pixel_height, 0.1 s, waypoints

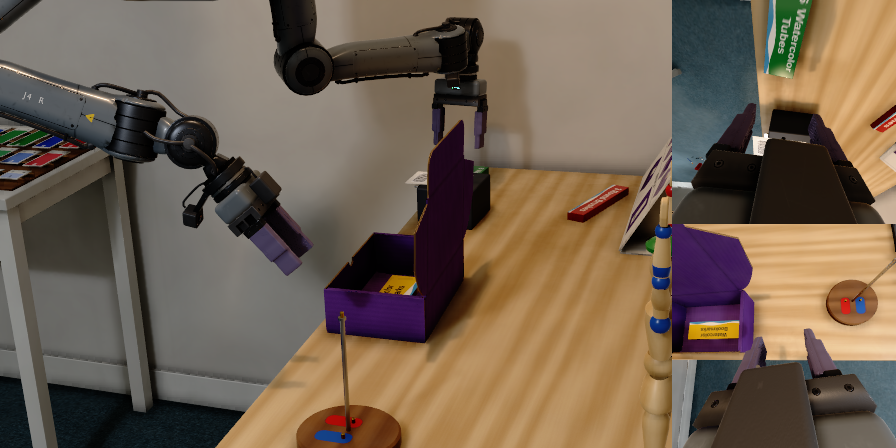R -86 554 1388, 63 77 -13, -21 0 -98, 56. L 214 612 2105, -6 99 -11, 89 0 -46, 77. Base. Camera 730, -2 35 94, 100 5 0

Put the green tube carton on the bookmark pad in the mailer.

R294253175500501500500 L465137101503499499500 B500500500
